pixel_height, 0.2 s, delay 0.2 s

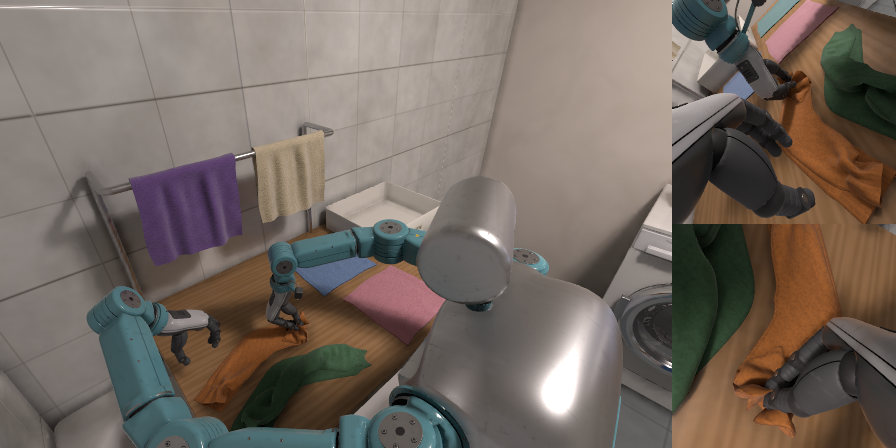R -121 720 654, 52 85 11, -83 53 -18, 0, tips 15 37 126, 21 50 125, 3 48 126. L -316 630 501, 1 100 0, -66 1 -75, 50, tips 15 -14 124, 21 -79 126, 4 -79 125. Base. Camera 762, -1 51 86, 100 1 0

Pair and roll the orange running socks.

R291325041496500515544t500480499i500527501m501529499 L199349132500500500501t500500500i500499499m500500500
